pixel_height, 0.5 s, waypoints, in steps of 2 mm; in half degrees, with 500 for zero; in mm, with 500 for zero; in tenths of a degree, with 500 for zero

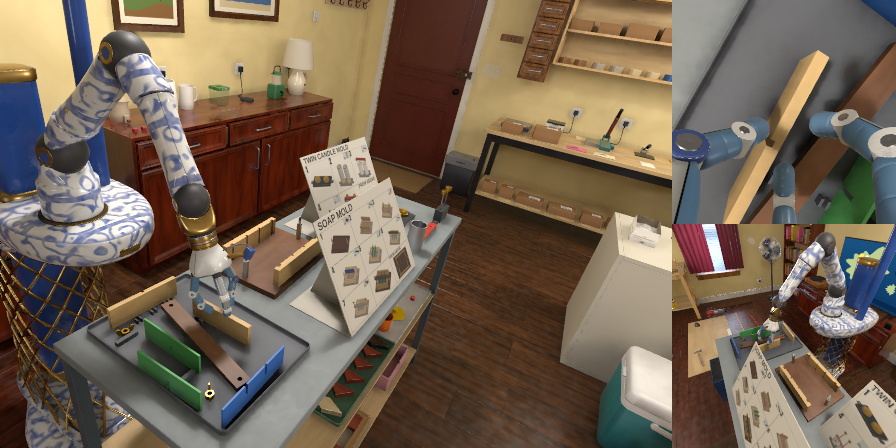R -175 631 728, 30 94 -17, -48 0 -87, 38, tips 0 -21 147, 26 15 147, -26 15 147. Base. Camera 1549, 6 47 88, 99 -13 0

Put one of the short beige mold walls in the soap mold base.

R222315444t500500500i500500500m500500500 B500500500
